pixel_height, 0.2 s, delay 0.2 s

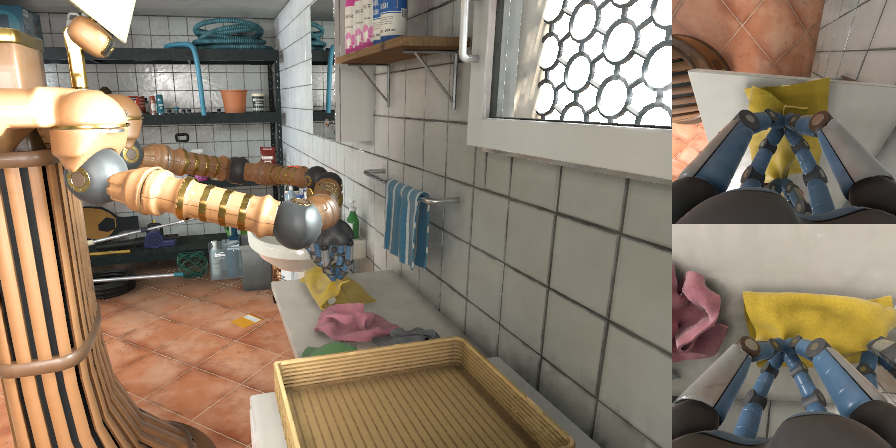R -10 529 1413, 5 100 2, 43 -4 90, 2, tips 0 -10 179, 9 0 178, -1 11 178, -13 3 180. L -54 531 1557, 4 100 2, 43 -4 90, 6, tips 0 12 179, 11 2 176, -1 -14 179, -15 -1 180. Base. Camera 611, 0 25 97, 100 1 0

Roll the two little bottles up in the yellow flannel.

R341275072501500496498t500515491i478499486m501479487r524497485 L328261070501500495494t500485490i483498489m501522486r524501484 B500500500
